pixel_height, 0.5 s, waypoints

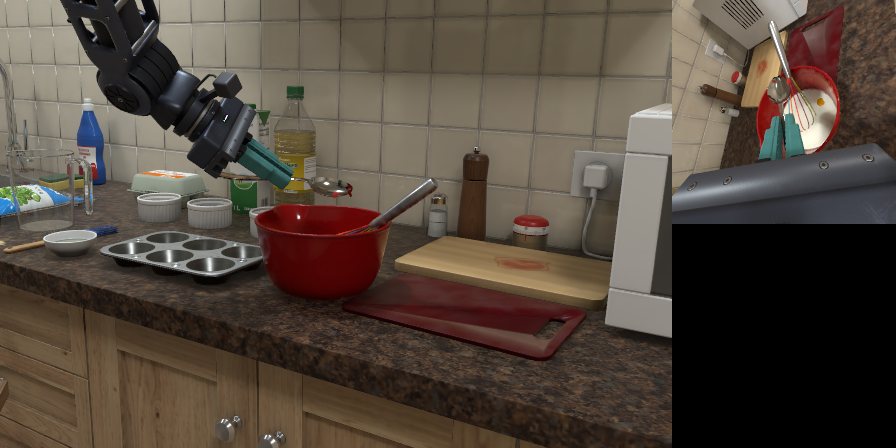R -72 142 886, 79 59 18, -15 48 -87, 6. Camera 311, 0 23 97, 100 -2 0

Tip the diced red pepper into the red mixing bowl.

R346192165482478495494
